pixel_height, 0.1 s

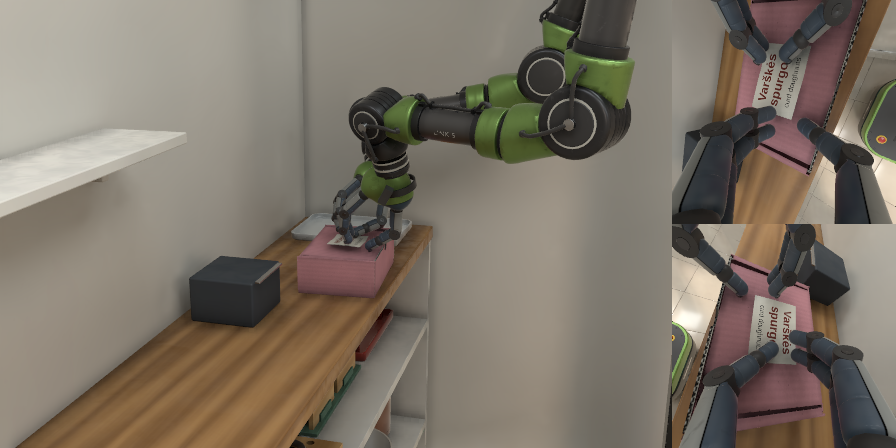R 22 447 1548, -46 61 -64, -85 -50 14, 12, tips 0 -15 145, 12 14 147, -12 14 147. L 38 443 1462, -41 86 30, 89 45 -7, 23, tips 0 23 146, 12 -17 146, -12 -17 147. Base. Camera 534, 0 28 96, 100 1 0

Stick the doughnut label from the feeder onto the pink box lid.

R349227083501500500510t500491503i500500500m500500500 L359237091500500504503t500502501i500500500m500500499 B500500500
